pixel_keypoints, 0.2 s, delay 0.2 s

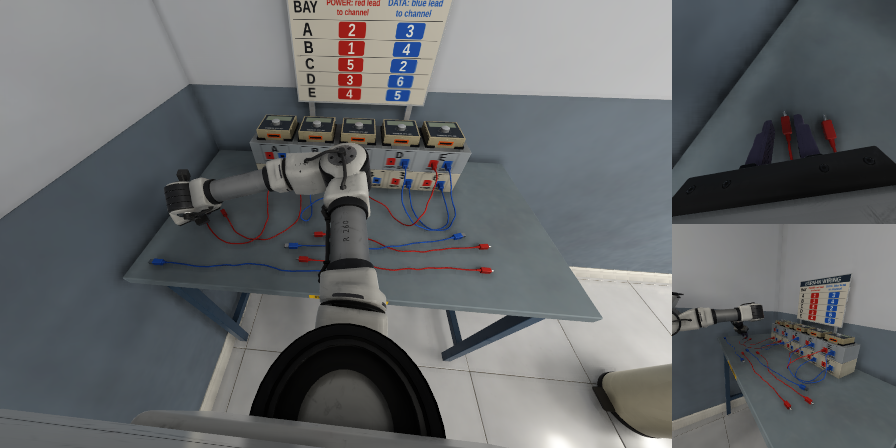R -420 -32 698, -38 10 92, 80 -47 39, 28. Base. Head 5 50. Camera 544, 0 -64 -76

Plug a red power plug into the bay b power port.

R361480522360493520375483519 B500500500
